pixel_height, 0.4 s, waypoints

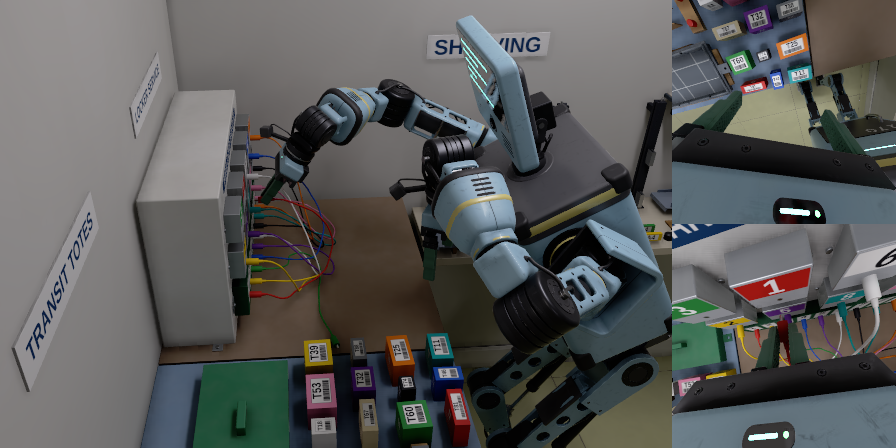R -166 772 1347, -57 82 -5, -7 1 100, 14. L 189 722 1031, 0 100 0, 41 0 91, 110. Base. Camera 1056, 0 53 85, 100 1 0

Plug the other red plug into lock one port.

R261195284500500500486 L438255334500500500500 B500500500
